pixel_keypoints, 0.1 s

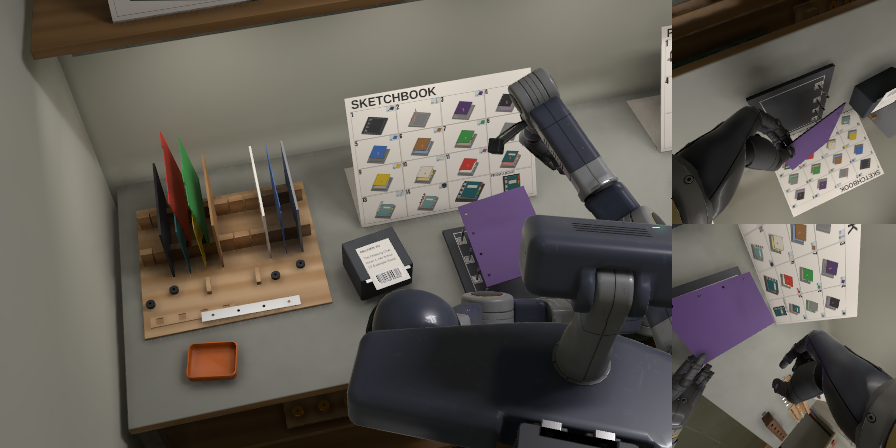R 424 -111 1534, 64 65 41, -27 -31 91, 9, tips 15 30 124, 15 64 126, 6 44 74, -10 40 66, -21 39 60. L 431 80 1602, -57 -71 42, 2 -52 -85, 0, tips 19 -42 124, 23 -54 123, 6 -52 124, -10 -41 66, -21 -39 60. Base. Camera 1422, -4 -63 -77

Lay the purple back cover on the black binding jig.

R683348500721416500713410500t500500500i500500500m500500500r500500500l500500500 L752624499712554499709561499t501479490i497512494m499509495r500500500l500500500 B500500500
